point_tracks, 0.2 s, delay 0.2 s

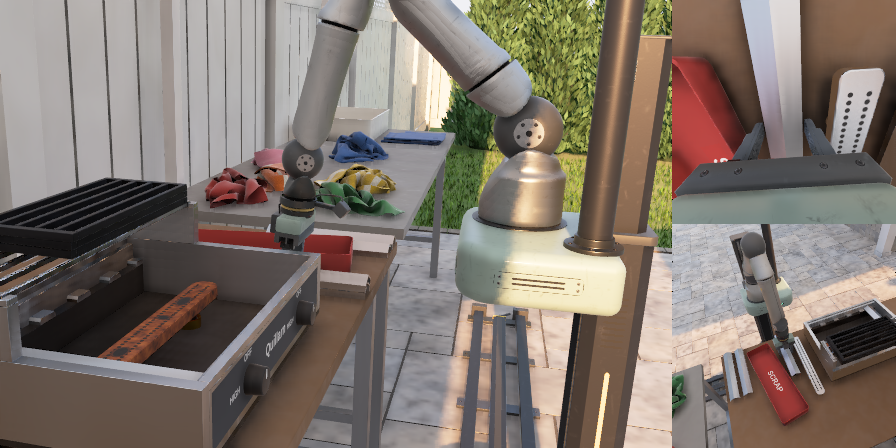R -88 94 1348, -12 95 27, -23 24 -94, 58. Camera 441, 3 -97 -26
0: (296.0, 211.9, 1.315)
1: (295.1, 265.8, 1.384)
2: (283.4, 278.2, 1.311)

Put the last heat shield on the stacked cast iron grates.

0: (296.0, 200.8, 1.308)
1: (295.1, 255.5, 1.377)
2: (283.5, 267.3, 1.304)
